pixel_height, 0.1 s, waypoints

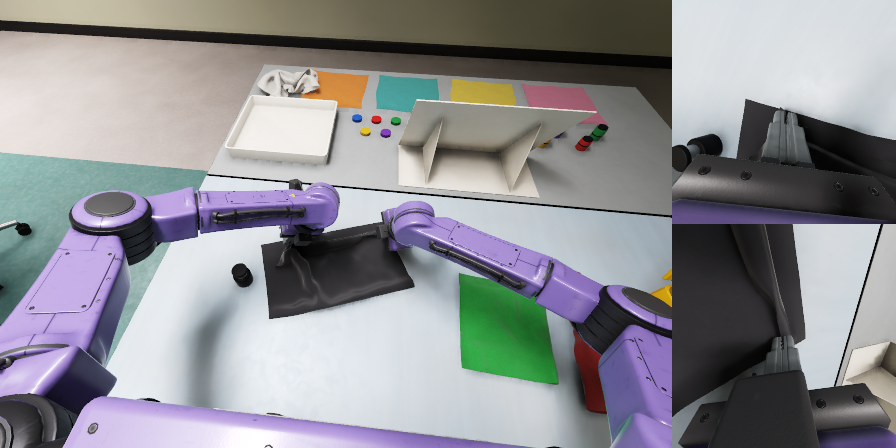R 131 656 442, -11 86 49, -19 -50 84, 2. L -123 653 421, -44 88 19, 89 38 26, 3. Base. Head 6 54. Camera 683, 0 81 58, 100 0 0

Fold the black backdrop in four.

R385232022481500496501 L288238023494501482498 B500500500 E500503
